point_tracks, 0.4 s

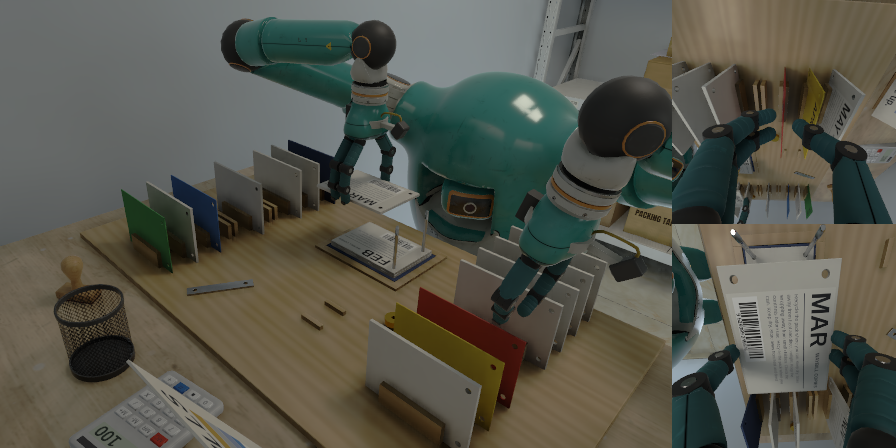R 49 -70 925, -3 88 47, -70 31 -64, 99, tips 0 -58 146, 12 58 147, -12 58 148. L 196 91 589, -20 76 61, -71 32 -63, 17, tips 0 18 146, 12 -16 147, -12 -16 147. Base. Camera 512, 2 -88 -48
0: (367.3, 116.1, 0.869)
1: (384.9, 174.4, 0.963)
2: (339.3, 192.2, 0.887)
3: (0.000, -0.058, 0.146)
4: (0.012, 0.058, 0.147)
5: (-0.012, 0.058, 0.148)
10: (560.5, 222.2, 0.515)
11: (502.0, 311.2, 0.577)
12: (518.4, 297.4, 0.601)
13: (0.000, 0.018, 0.146)
14: (0.012, -0.016, 0.147)
15: (-0.012, -0.016, 0.147)
base: (0.000, 0.000, 0.000)

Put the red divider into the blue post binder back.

0: (371.4, 118.1, 0.864)
1: (386.2, 177.5, 0.954)
2: (346.3, 193.4, 0.887)
3: (0.000, -0.038, 0.147)
4: (0.012, 0.041, 0.148)
5: (-0.012, 0.044, 0.149)
10: (556.5, 231.3, 0.521)
11: (499.0, 318.5, 0.583)
12: (515.4, 304.4, 0.607)
14: (0.012, -0.017, 0.147)
